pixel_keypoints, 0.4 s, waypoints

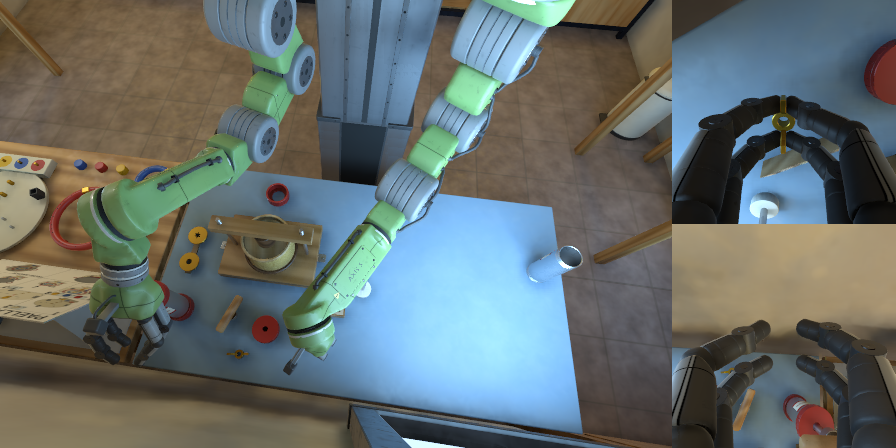R -339 208 556, -19 89 42, -98 -15 -14, 22, tips 19 -19 146, 18 19 146, -18 19 146, -18 -19 146. L -53 282 808, -2 45 89, -84 -50 23, 0, tips 18 6 146, 18 -8 146, -18 -7 146, -18 7 146. Base. Camera 909, 0 -40 -91

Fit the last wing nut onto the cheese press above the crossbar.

R328621617345681640328690624t500500500i500501501m500500501r500499501 L502633416487681380495688379t500473483i500538472m500538472r500462472
